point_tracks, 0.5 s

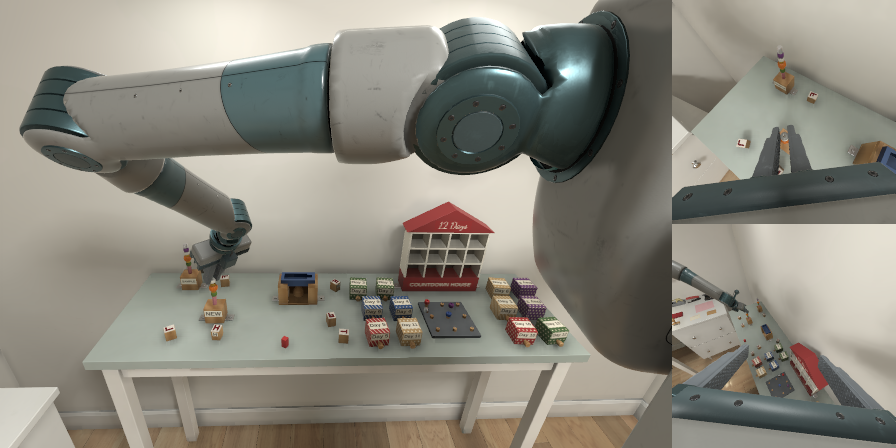R 452 -252 713, -71 43 56, 51 -23 83, 128. L -329 140 894, -42 58 70, 70 -28 66, 14. Base. Camera 662, 4 -90 -43
0: (615.7, 64.8, 0.646)
1: (549.4, 101.6, 0.652)
2: (548.5, 105.8, 0.775)
10: (219.1, 252.2, 0.810)
11: (216.8, 273.4, 0.905)
12: (204.6, 278.4, 0.882)
base: (0.000, 0.000, 0.000)

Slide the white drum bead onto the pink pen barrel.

0: (615.8, 64.8, 0.646)
1: (549.5, 101.5, 0.652)
2: (548.6, 105.8, 0.775)
10: (219.4, 252.9, 0.810)
11: (219.0, 272.9, 0.909)
12: (202.9, 279.6, 0.879)
